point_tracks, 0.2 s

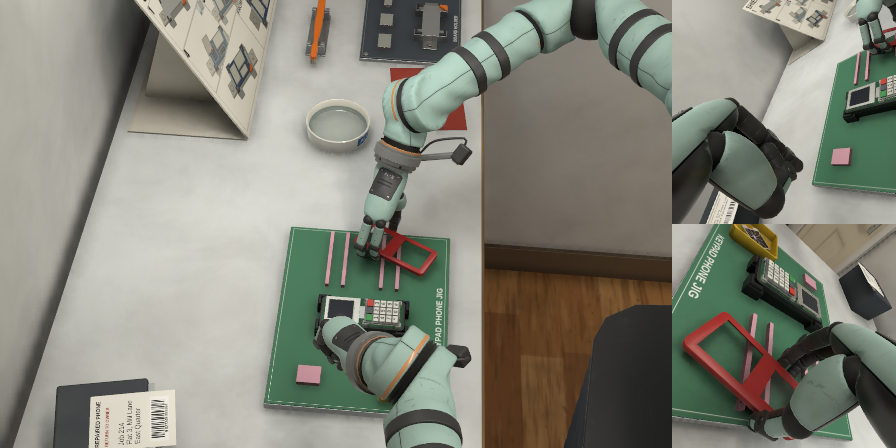R 65 24 1526, -1 66 75, -53 63 -57, 43, tips 13 10 105, 18 66 105, 3 66 105. L 3 162 1249, -14 53 84, 59 72 -36, 0, tips 18 -37 68, 15 -38 104, 5 -37 63. Base. Camera 1185, 1 -66 -75
0: (384.9, 180.7, 1.436)
1: (392.1, 225.7, 1.544)
2: (369.7, 254.2, 1.508)
3: (0.013, 0.010, 0.105)
4: (0.018, 0.066, 0.105)
5: (0.003, 0.066, 0.105)
10: (353.9, 316.4, 1.148)
11: (343.1, 370.2, 1.246)
12: (332.9, 356.8, 1.253)
13: (0.018, -0.037, 0.068)
14: (0.015, -0.038, 0.104)
15: (0.005, -0.037, 0.063)
base: (0.000, 0.000, 0.000)

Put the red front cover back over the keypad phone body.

0: (384.8, 177.5, 1.431)
1: (389.4, 226.1, 1.534)
2: (372.2, 248.1, 1.507)
3: (0.014, 0.029, 0.102)
4: (0.018, 0.053, 0.103)
5: (0.003, 0.058, 0.103)
10: (354.1, 316.3, 1.148)
11: (343.3, 370.1, 1.246)
12: (333.0, 356.7, 1.253)
14: (0.015, -0.040, 0.104)
